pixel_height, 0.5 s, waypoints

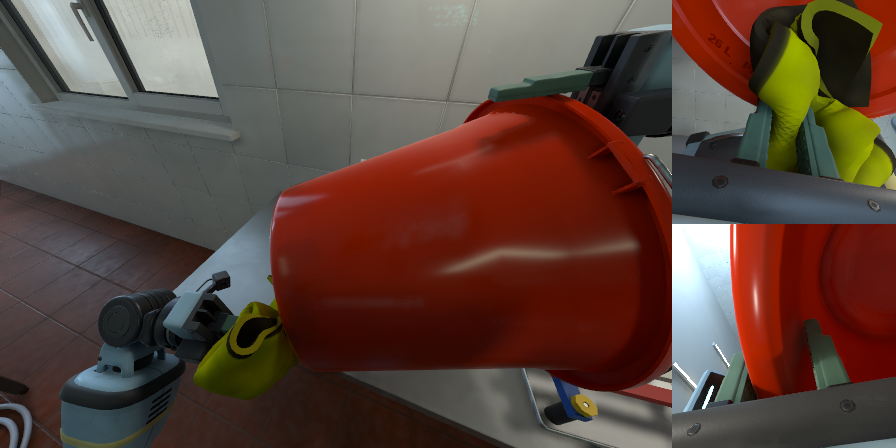R 172 66 253, -98 16 13, 16 99 -3, 35. L -86 314 137, 99 -3 -16, -5 -100 -9, 20. Base. Head 0 40. Camera 615, 0 64 77, 100 0 0

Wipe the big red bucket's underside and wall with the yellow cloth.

R494116551501502506465 L261313372455502506491 B500500500 E502501
